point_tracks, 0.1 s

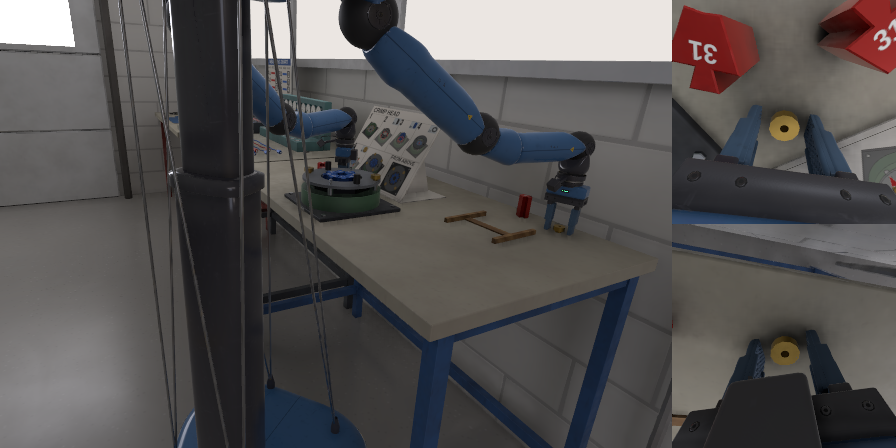R 613 9 1185, -4 94 34, 74 26 -62, 48. L 27 -162 1585, -4 94 34, 21 -32 92, 48. Base. Camera 402, 4 -94 -34
0: (568.1, 184.0, 1.144)
1: (545.2, 223.1, 1.206)
2: (571.5, 229.7, 1.164)
10: (343.8, 146.2, 1.545)
11: (344.1, 176.8, 1.617)
12: (340.4, 181.1, 1.554)
base: (0.000, 0.000, 0.000)

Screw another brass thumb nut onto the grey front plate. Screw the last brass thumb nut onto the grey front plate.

0: (568.1, 183.9, 1.144)
1: (550.9, 224.4, 1.197)
2: (565.6, 228.1, 1.173)
10: (343.7, 146.1, 1.544)
11: (343.2, 177.6, 1.602)
12: (341.1, 180.0, 1.567)
